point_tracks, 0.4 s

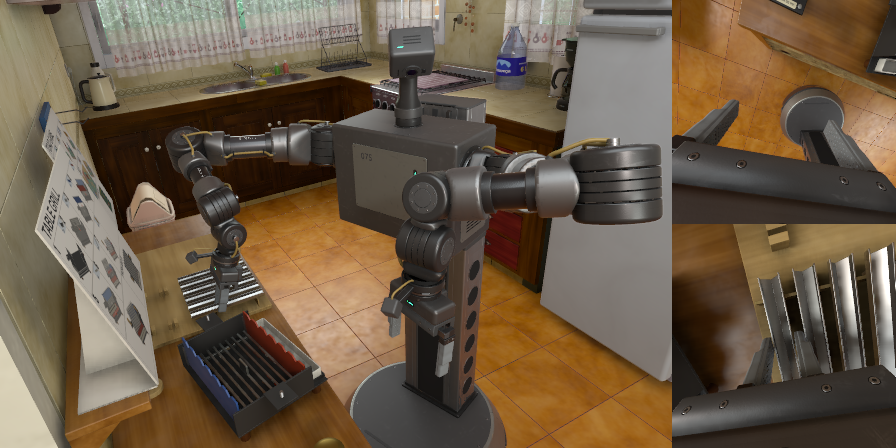R -309 214 1265, -18 93 33, -45 -37 81, 28. L 142 218 829, 1 90 45, -56 -36 75, 110. Base. Camera 785, -8 -89 -45
0: (224.2, 262.4, 1.225)
1: (221.9, 307.4, 1.245)
2: (217.4, 298.3, 1.284)
10: (420.8, 290.1, 0.775)
11: (392.2, 327.4, 0.877)
12: (443.1, 369.0, 0.780)
base: (0.000, 0.000, 0.000)

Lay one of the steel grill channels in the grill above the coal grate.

0: (224.4, 262.3, 1.226)
1: (220.6, 304.6, 1.257)
2: (218.7, 300.8, 1.273)
10: (420.9, 290.0, 0.776)
11: (392.3, 327.3, 0.878)
12: (443.1, 368.9, 0.780)
